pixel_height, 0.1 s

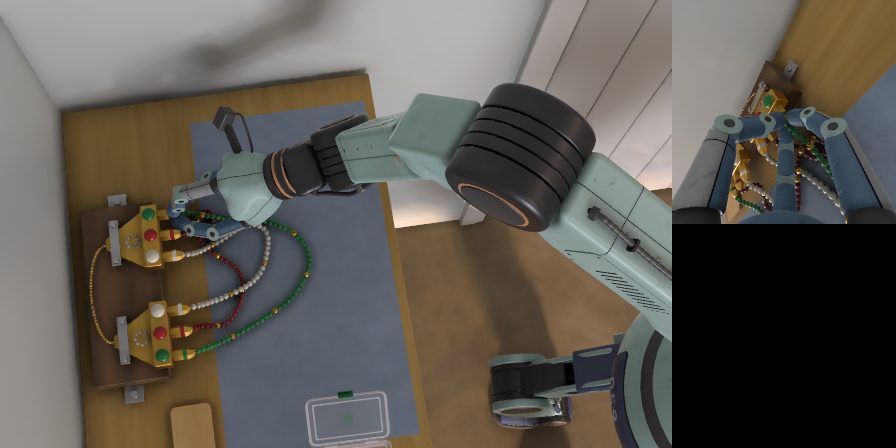R -193 1261 407, -86 50 -13, 49 87 6, 3, tips 0 -7 142, 8 8 147, -8 8 148. Base. Camera 1299, 1 96 30, 100 -1 0

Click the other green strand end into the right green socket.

R169212036500501500549t500529477i457472448m542472446 B500500500
